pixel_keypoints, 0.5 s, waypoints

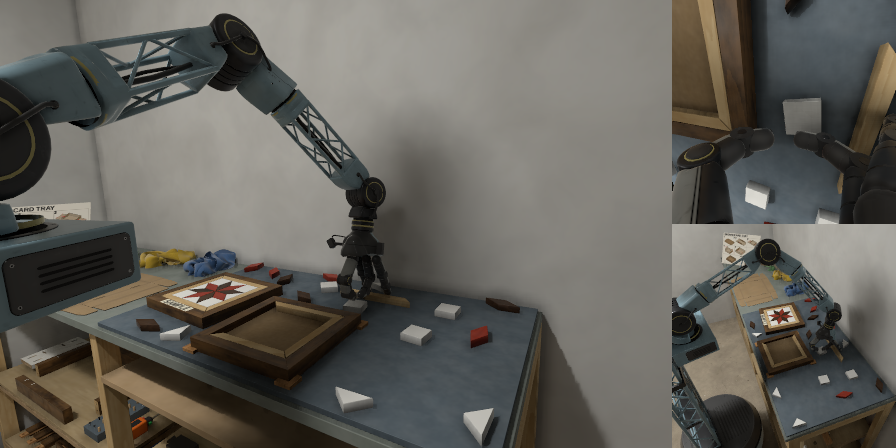R 53 194 994, -9 100 -3, 54 7 84, 23, tips 0 -24 158, 30 125 157, 0 22 160, -30 125 157. Base. Camera 420, -4 -98 -17

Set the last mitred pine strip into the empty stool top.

R527523513521591522527589515t500500500i500500500m500500500r500500500 B500500500
